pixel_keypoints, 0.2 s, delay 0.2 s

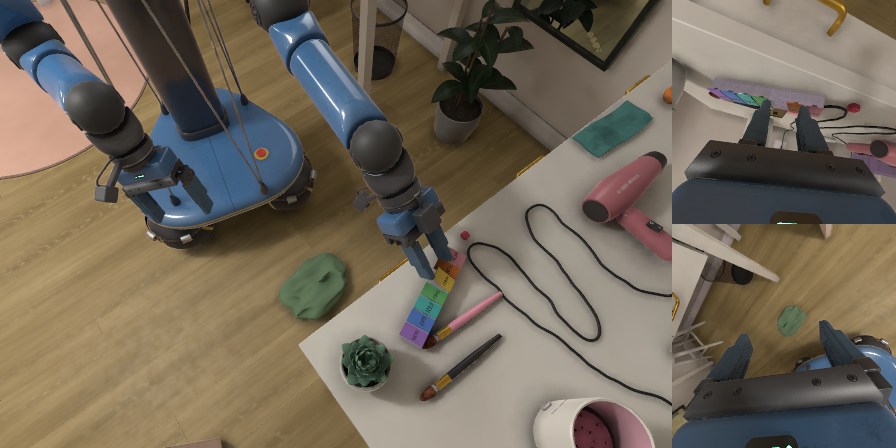R -286 -27 753, 29 64 71, -96 16 25, 94. L 164 64 678, 47 79 39, 70 -60 38, 38. Camera 1395, -2 -43 -90

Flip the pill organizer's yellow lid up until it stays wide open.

R306405500374470501321486500 L576489473607544511595583501
